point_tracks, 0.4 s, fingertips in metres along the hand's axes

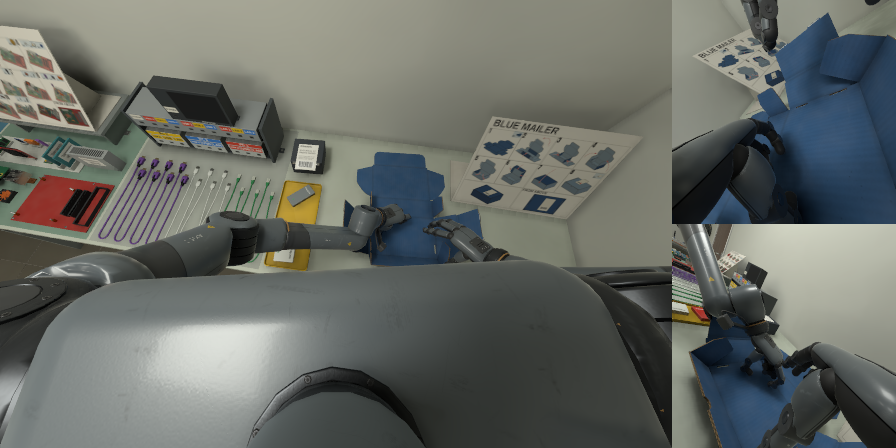R 304 65 660, -27 17 95, -45 -89 3, 96, tips 17 -13 122, 29 106 123, 6 107 124, -18 107 121. L 203 4 816, 13 30 95, -86 51 -4, 32, tips 17 -12 108, 27 -77 109, 6 -44 75, -13 -40 66. Base. Head -3 69. Camera 1569, 0 -37 -93
0: (472.8, 241.2, 0.547)
1: (447.2, 262.8, 0.658)
2: (428.8, 227.6, 0.662)
3 thumb: (0.017, -0.013, 0.122)
4 index: (0.029, 0.106, 0.123)
5 middle: (0.006, 0.107, 0.124)
6 ring: (-0.018, 0.107, 0.121)
10: (394.6, 213.0, 0.703)
11: (384.6, 227.8, 0.815)
12: (396.6, 220.6, 0.817)
13 thumb: (0.017, -0.012, 0.108)
14 index: (0.027, -0.077, 0.109)
15 middle: (0.006, -0.044, 0.075)
16 ring: (-0.013, -0.040, 0.066)
base: (0.000, 0.000, 0.000)
head: (-0.051, 1.199)

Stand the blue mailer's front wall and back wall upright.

0: (486.3, 258.8, 0.518)
1: (449.6, 276.2, 0.630)
2: (437.9, 236.8, 0.628)
10: (392.2, 215.1, 0.715)
11: (382.8, 229.4, 0.828)
12: (395.9, 221.2, 0.829)
13 thumb: (0.020, -0.005, 0.107)
14 index: (0.027, -0.077, 0.108)
